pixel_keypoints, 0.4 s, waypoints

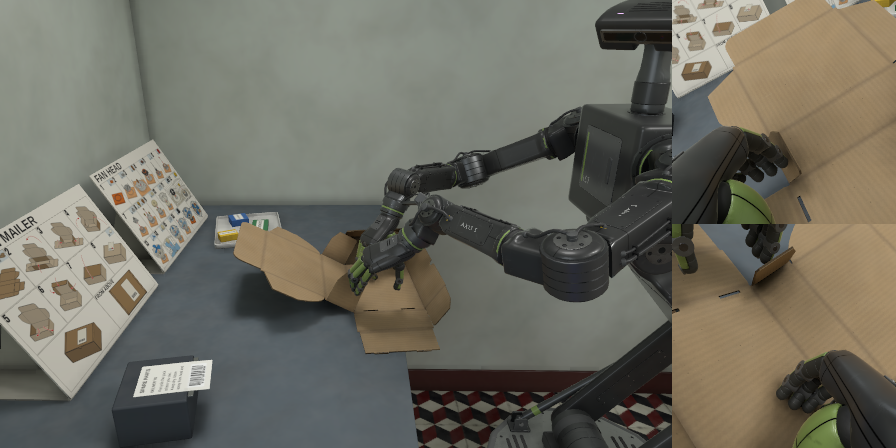R 121 114 1312, 19 92 33, -87 32 -38, 49, tips 15 14 124, 21 79 126, 4 77 124, -12 81 122, -28 82 109. L 90 131 1139, -3 82 56, 100 4 0, 70, tips 15 -4 125, 21 -90 125, 4 -89 126, -12 -90 121, -27 -92 108. Base. Camera 605, -2 -93 -36

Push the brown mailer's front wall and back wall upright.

R539508504561563505534581503t500500500i500505500m499518503r500499500l500500500 L534524554551594541509591541t500501500i501500500m500500500r500501500l500500500 B500500500
